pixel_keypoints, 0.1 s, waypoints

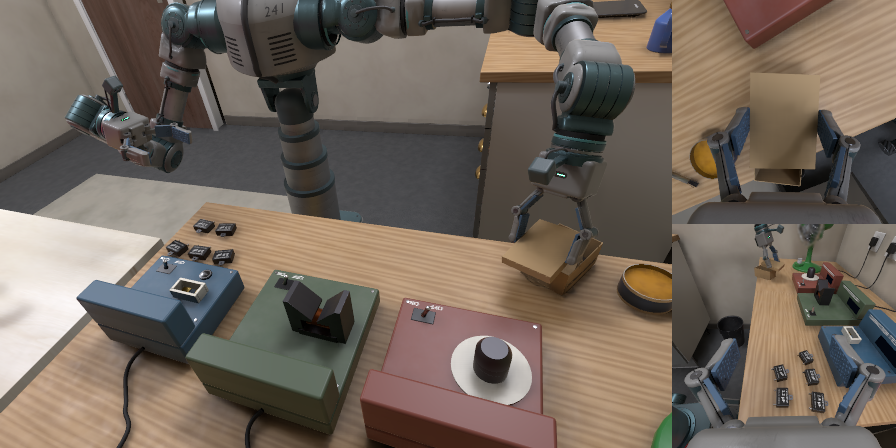R -315 -144 758, 89 36 -28, -44 52 -73, 96. L 307 32 585, -11 93 35, -61 -35 71, 73. Camera 515, -13 -77 -63

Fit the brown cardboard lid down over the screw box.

R289359500356370500312405500 L743407530688507525746540533
